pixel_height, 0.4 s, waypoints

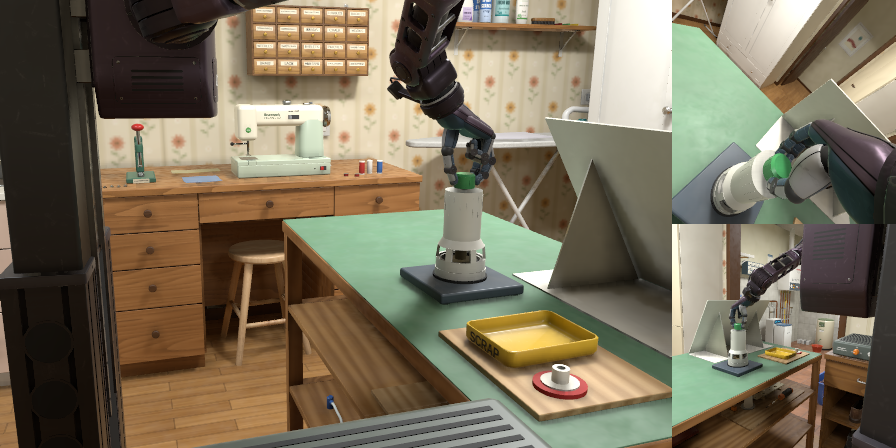R 199 156 973, -1 100 0, 93 1 37, 24, tips 12 21 104, 20 58 106, 5 57 105, -8 34 49, -18 33 44. Base. Camera 334, 0 23 97, 100 0 0

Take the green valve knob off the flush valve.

R462175180501419500485t501514496i499490497m500493498r499502498l500502499 B500500500
